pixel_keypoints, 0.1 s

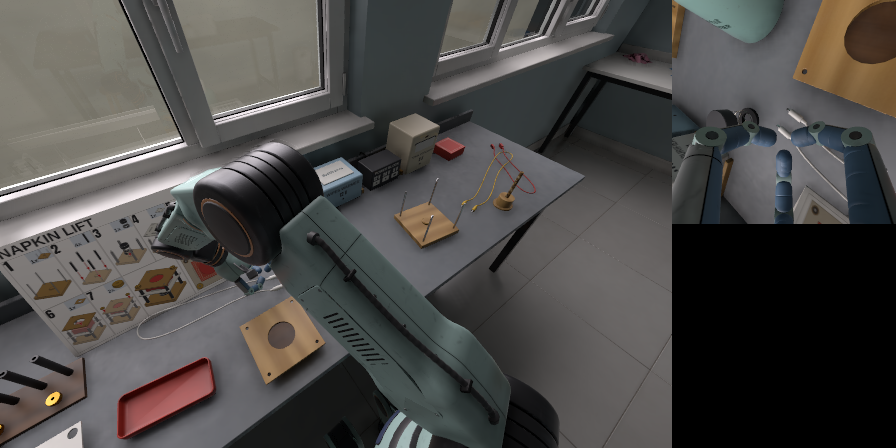R -191 134 737, 48 43 77, -78 61 15, 19, tips 0 -18 132, 15 9 132, -15 9 132. Base. Camera 720, 0 -68 -74

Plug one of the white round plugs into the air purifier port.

R398565535436578532426590532t500500500i500500500m500500500 B500500500
